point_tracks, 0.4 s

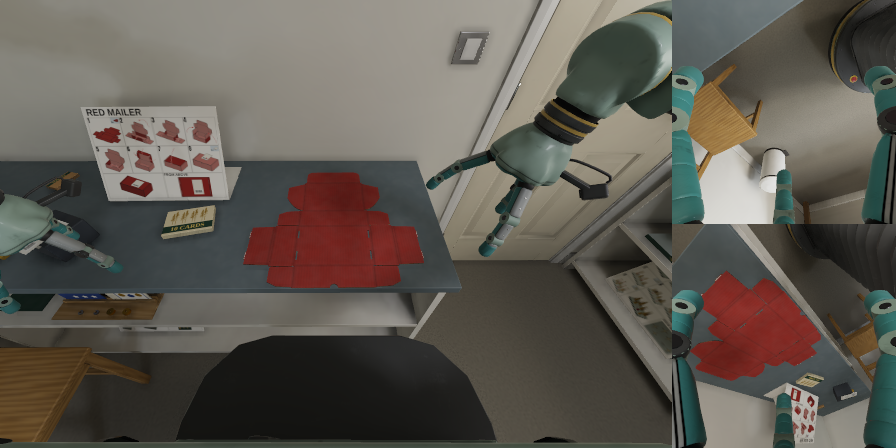R 235 -23 434, -30 64 71, -88 10 -46, 142, tips 0 -82 147, 71 41 147, -71 41 147. L -471 75 447, 0 66 75, 100 0 0, 142, tips 0 82 147, 71 -41 147, -71 -41 147. Base. Head 0 49. Camera 1426, 0 -66 -75
0: (533.1, 150.5, 0.349)
1: (501.1, 206.5, 0.471)
2: (439.9, 213.5, 0.397)
3: (0.000, -0.082, 0.147)
4: (0.071, 0.041, 0.147)
5: (-0.071, 0.041, 0.147)
10: (-1.8, 219.9, 0.357)
11: (112.4, 265.7, 0.447)
12: (20.0, 265.8, 0.447)
13: (0.000, 0.082, 0.147)
14: (0.071, -0.041, 0.147)
15: (-0.071, -0.041, 0.147)
base: (0.000, 0.000, 0.000)
head: (0.001, 0.849)

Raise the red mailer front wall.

0: (539.3, 150.4, 0.347)
1: (510.0, 206.6, 0.468)
2: (445.4, 214.0, 0.401)
10: (-1.9, 219.9, 0.357)
11: (112.4, 265.7, 0.447)
12: (19.9, 265.8, 0.447)
